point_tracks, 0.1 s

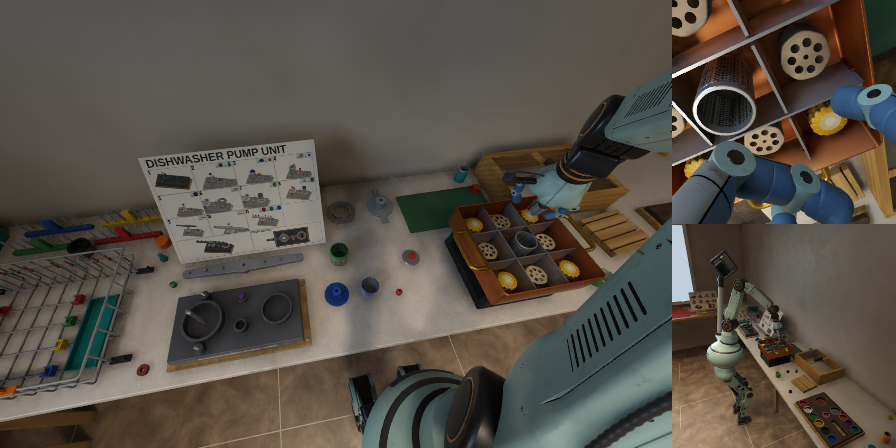R 445 -26 591, 13 45 88, 66 -71 26, 57, tips 0 29 103, 35 20 147, -35 20 147. Base. Head -10 55. Camera 674, 0 -58 -82
0: (562.4, 180.7, 0.484)
1: (520.6, 223.4, 0.581)
2: (536.1, 200.2, 0.600)
3: (0.000, 0.029, 0.103)
4: (0.035, 0.020, 0.147)
5: (-0.035, 0.020, 0.147)
base: (0.000, 0.000, 0.000)
head: (-0.174, 0.959)

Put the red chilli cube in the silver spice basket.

0: (548.7, 159.8, 0.515)
1: (510.7, 203.1, 0.612)
2: (531.0, 184.5, 0.626)
4: (0.034, 0.020, 0.147)
5: (-0.034, 0.020, 0.147)
head: (-0.173, 0.960)
